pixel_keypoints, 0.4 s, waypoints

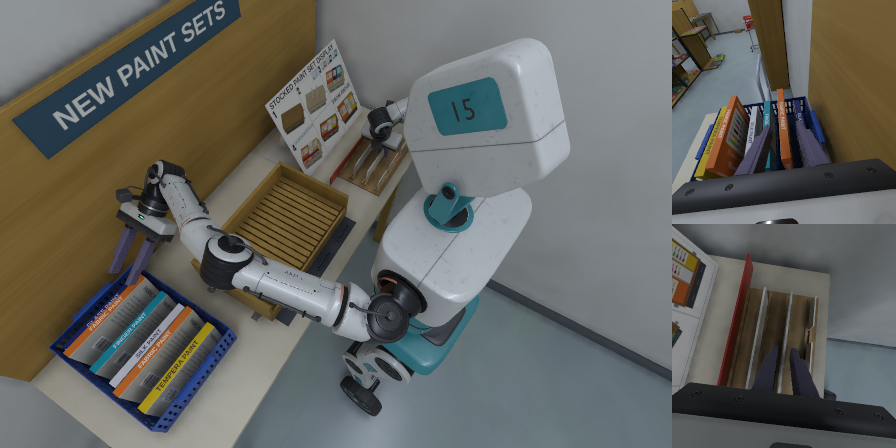R 171 -264 1344, 16 17 97, 86 46 -22, 22. L -502 118 873, -45 89 11, -86 -47 23, 45. Base. Camera 1057, 5 -52 -85

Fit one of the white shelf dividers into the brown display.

R544371500543389498548392502 L308506500 B500500500
